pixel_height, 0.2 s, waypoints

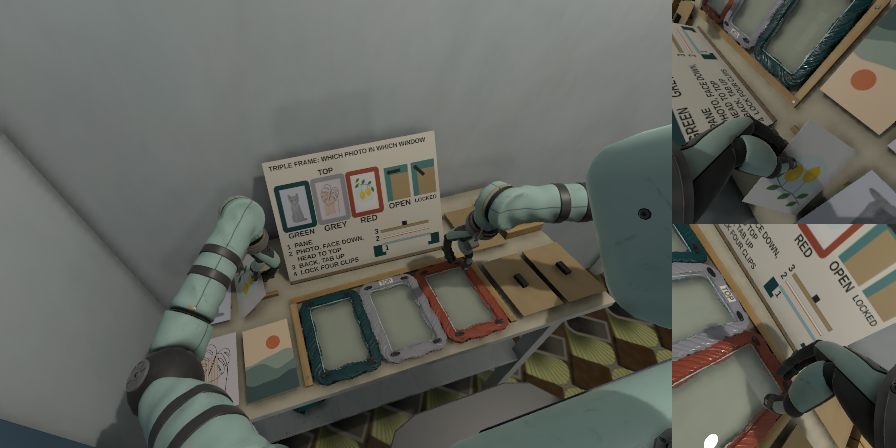R 245 601 445, 12 94 -30, -45 33 83, 29, tips 13 20 104, 17 60 105, 3 62 105. L -229 595 422, -57 82 -8, -77 -57 -29, 0, tips 13 -38 104, 18 -49 104, 3 -49 105. Base. Camera 659, -5 71 70, 100 7 0

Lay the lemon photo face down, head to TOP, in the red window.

R465262058502482504501t500498500i500501500m500498500 L256271083500500500501t500499499i500500500m500501500 B500500500
